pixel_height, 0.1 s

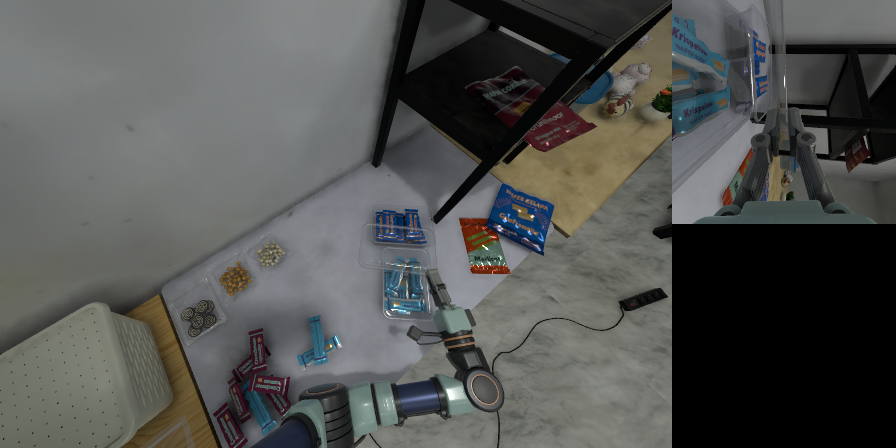R 247 576 119, -15 13 98, -5 -99 13, 8. Base. Camera 698, 0 91 42, 100 0 0

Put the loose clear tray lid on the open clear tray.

R434257122498491500498 B500500500
